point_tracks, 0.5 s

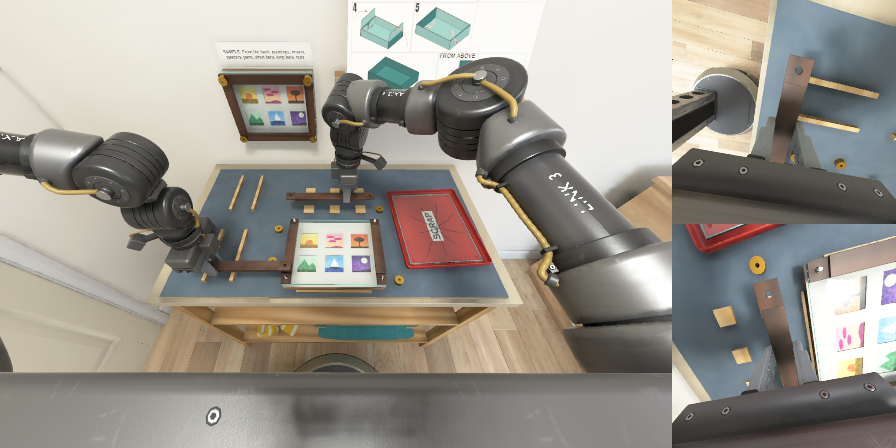R 32 -89 685, 0 60 80, 0 80 -60, 25. L -296 99 541, 0 60 80, 1 -80 60, 25. Base. Head 0 53. Camera 595, 0 -61 -79
0: (347.1, 161.6, 0.589)
1: (345.2, 188.7, 0.699)
2: (345.6, 199.2, 0.671)
10: (186.5, 236.4, 0.446)
11: (215.6, 255.7, 0.555)
12: (209.3, 272.6, 0.528)
base: (0.000, 0.000, 0.000)
head: (0.001, 0.918)

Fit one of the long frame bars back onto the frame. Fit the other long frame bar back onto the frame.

0: (350.0, 169.3, 0.567)
1: (347.6, 199.2, 0.669)
2: (347.8, 204.1, 0.657)
10: (247.4, 238.5, 0.441)
11: (263.8, 262.3, 0.543)
12: (262.1, 269.9, 0.531)
